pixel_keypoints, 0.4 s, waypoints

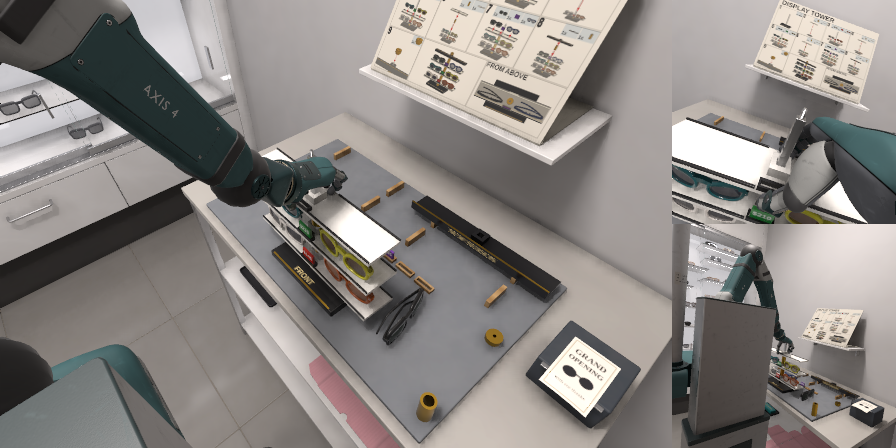R -45 -54 716, -6 34 94, 85 -47 23, 61, tips 15 7 125, 21 83 126, 4 83 125. Base. Camera 712, -3 -70 -71

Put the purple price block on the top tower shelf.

R475401488454467489495435491t500501500i500502500m500504500 B500500500
